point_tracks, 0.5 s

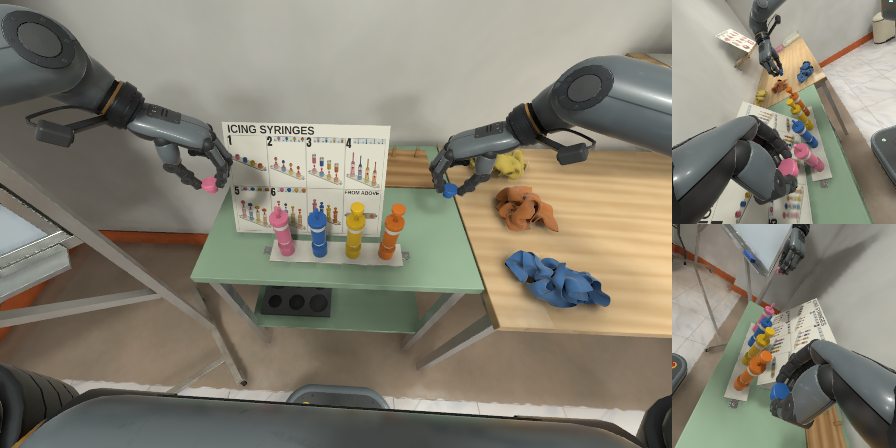R 230 -74 496, 0 62 79, -92 -30 24, 21, tips 17 28 123, 25 66 125, 6 65 124, -14 43 57. L -232 -79 451, 0 62 78, -95 23 -19, 20, tips 17 -28 123, 25 -66 124, 6 -64 125, -14 -43 56. Base. Camera 599, 0 -62 -79
0: (478.3, 130.6, 0.401)
1: (461.7, 188.3, 0.491)
2: (440.5, 182.9, 0.500)
3: (0.017, 0.028, 0.123)
4: (0.025, 0.066, 0.125)
5: (0.006, 0.065, 0.124)
6: (-0.014, 0.043, 0.057)
10: (173.0, 115.4, 0.357)
11: (194.7, 181.3, 0.447)
12: (218.1, 176.9, 0.455)
13: (0.017, -0.028, 0.123)
14: (0.025, -0.066, 0.124)
15: (0.006, -0.064, 0.125)
16: (-0.014, -0.043, 0.056)
base: (0.000, 0.000, 0.000)

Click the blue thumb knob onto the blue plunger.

0: (478.2, 130.4, 0.402)
1: (457.8, 187.2, 0.493)
2: (444.2, 183.7, 0.499)
3: (0.020, 0.046, 0.118)
4: (0.024, 0.056, 0.122)
5: (0.006, 0.057, 0.121)
6: (-0.013, 0.043, 0.057)
10: (251.1, 132.4, 0.410)
11: (260.3, 187.4, 0.502)
12: (273.1, 184.7, 0.506)
13: (0.020, -0.047, 0.118)
14: (0.024, -0.056, 0.121)
15: (0.006, -0.055, 0.121)
16: (-0.013, -0.042, 0.056)
